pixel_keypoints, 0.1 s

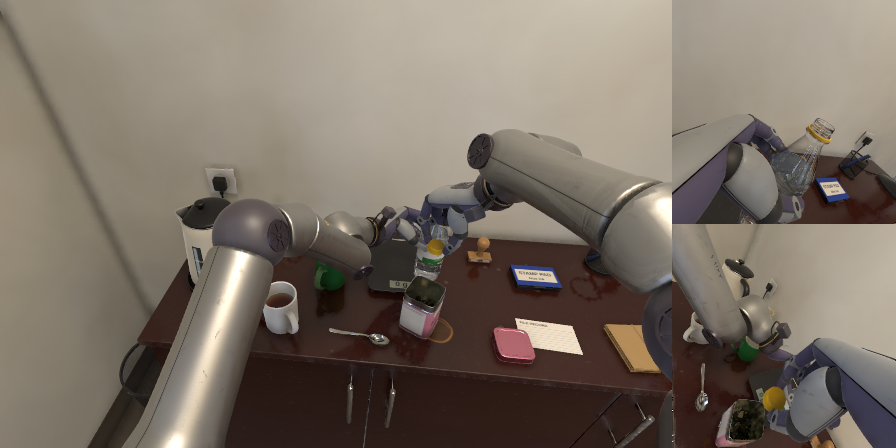R 194 34 697, 0 77 63, -53 -54 66, 5, tips 16 30 137, 24 71 138, 6 32 78, -11 28 70. L 225 32 866, 88 44 19, -15 62 -77, 51, tips 16 -17 137, 25 -84 138, 6 -85 138, -15 -82 133. Camera 726, 0 -78 -62

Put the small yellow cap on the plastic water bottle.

R642447452630535459621525454t503513497i499488496m500500500r500500500 L564494476607548469609523456t503472494i499515497m500509498r500504499
